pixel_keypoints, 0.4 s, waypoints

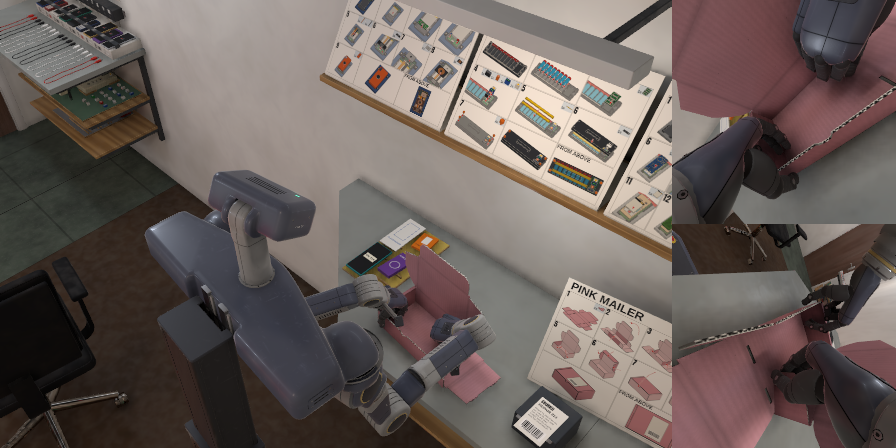R 314 329 1864, 34 42 84, -83 -29 48, 0, tips 31 55 118, 19 61 127, 5 49 122, -12 51 122, -27 53 109. L 151 270 1918, -13 66 74, -77 40 -49, 36, tips 15 -21 124, 23 -72 125, 5 -72 125, -10 -40 66, -21 -39 59. Base. Camera 1545, -5 -73 -68

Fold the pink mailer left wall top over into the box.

R603658500617679499608674501t494485503i500506499m500511501r500509499l500510500 L553592510544650496561636499t500499500i500500500m500500500r500500501l500500500
